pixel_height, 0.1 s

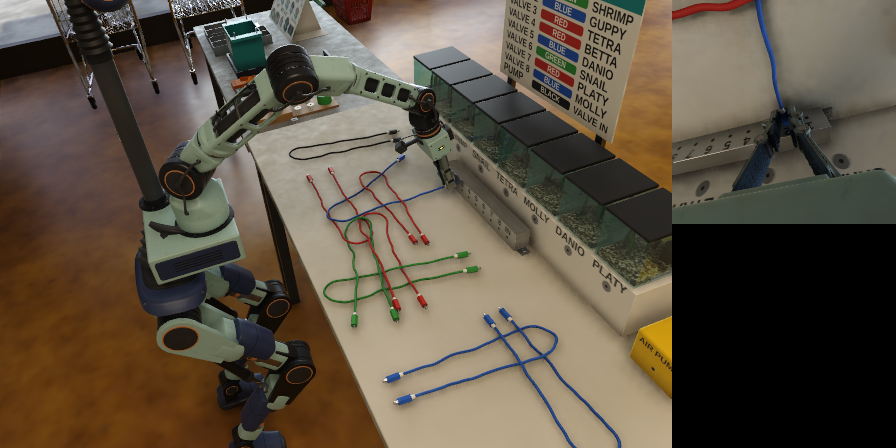R 213 890 1237, 30 95 11, -34 0 94, 13. Base. Camera 929, -7 63 77, 99 10 0

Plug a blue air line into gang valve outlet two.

R449179039501500499487 B500500500
